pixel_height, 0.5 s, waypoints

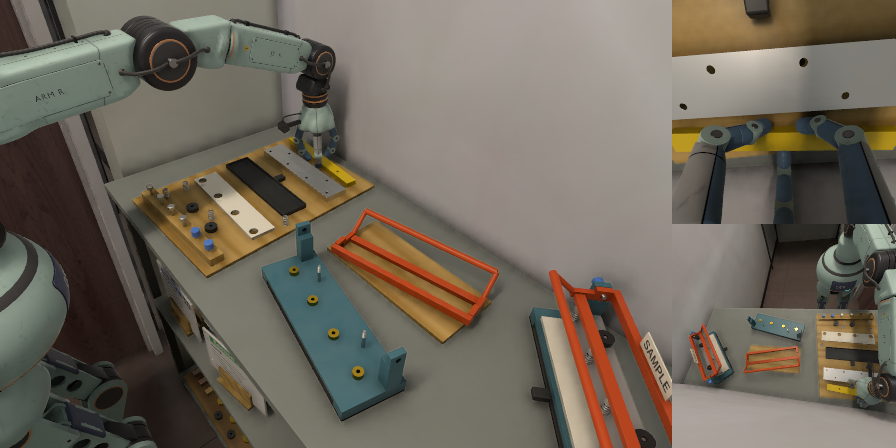R -32 592 998, 3 100 2, -9 -2 100, 34, tips 0 -25 146, 22 11 145, -22 13 146. Base. Camera 614, 2 63 78, 100 -3 0

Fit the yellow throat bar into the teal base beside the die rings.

R316151042501501500485t500509497i489496496m513491494 B500500500
